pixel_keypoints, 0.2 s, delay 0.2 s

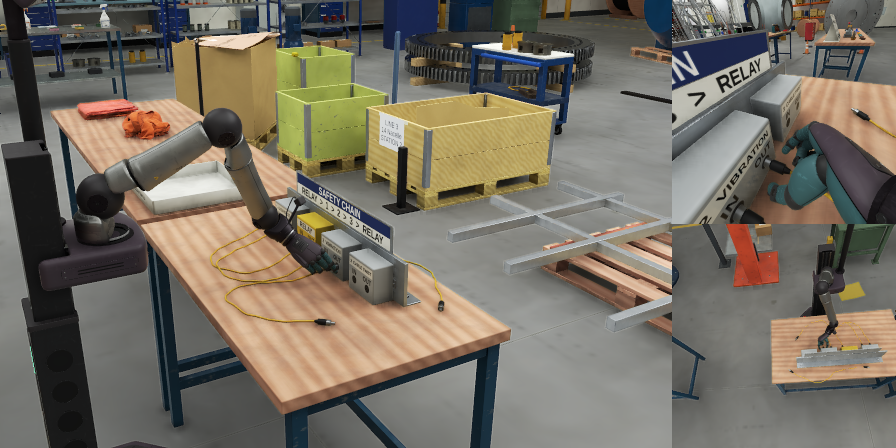R -23 124 2064, 51 59 62, 58 30 -76, 30, tips 15 15 124, 15 78 126, 6 43 74, -10 41 62, -22 40 57. Base. Camera 915, 0 -93 -37

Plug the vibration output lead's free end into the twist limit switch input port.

R465520496482552496493562492t500500500i500500500m500500500r500499503l500500502 B500500500
